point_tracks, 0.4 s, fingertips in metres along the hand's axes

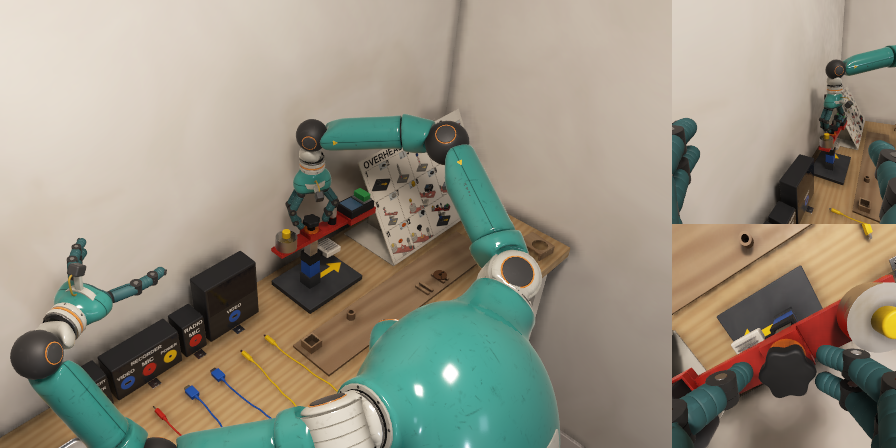R -57 -13 1736, -2 79 62, -95 18 -25, 48, tips 0 -33 145, 12 33 147, -12 32 147. L -376 65 1237, 27 -54 80, 95 27 -13, 126, tips 0 75 145, 12 -74 147, -12 -74 147. Base. Camera 1297, 2 -78 -62
0: (311.3, 176.8, 1.662)
1: (324.8, 215.2, 1.744)
2: (298.0, 220.1, 1.728)
3 thumb: (0.000, -0.033, 0.145)
4 index: (0.012, 0.033, 0.147)
5 middle: (-0.012, 0.032, 0.147)
10: (79.2, 304.6, 1.141)
11: (156.4, 272.8, 1.227)
12: (79.3, 249.1, 1.247)
13 thumb: (0.000, 0.075, 0.145)
14 index: (0.012, -0.074, 0.147)
15 middle: (-0.012, -0.074, 0.147)
base: (0.000, 0.000, 0.000)

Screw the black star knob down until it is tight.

0: (310.8, 177.4, 1.662)
1: (318.8, 210.8, 1.760)
2: (303.4, 225.5, 1.714)
5 middle: (-0.012, 0.033, 0.147)
10: (79.2, 304.5, 1.141)
11: (156.4, 272.7, 1.227)
12: (79.3, 249.0, 1.246)
